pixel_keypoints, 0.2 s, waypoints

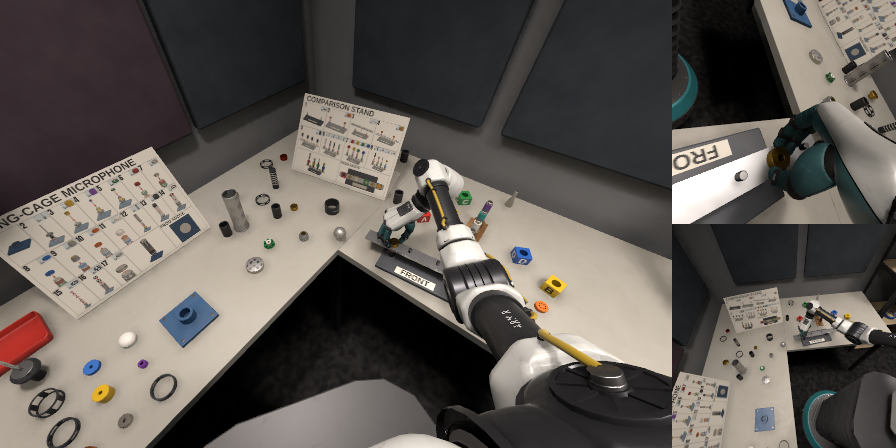R 174 51 827, 1 66 75, -99 13 -11, 21, tips 15 29 124, 24 65 125, 6 64 125, -10 40 61, -21 40 55. Base. Head -18 48. Camera 736, 0 -66 -75

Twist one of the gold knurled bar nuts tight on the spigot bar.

R564482499562526494553522505t502515496i499493498m500492497r500500497l500500498 B500500500
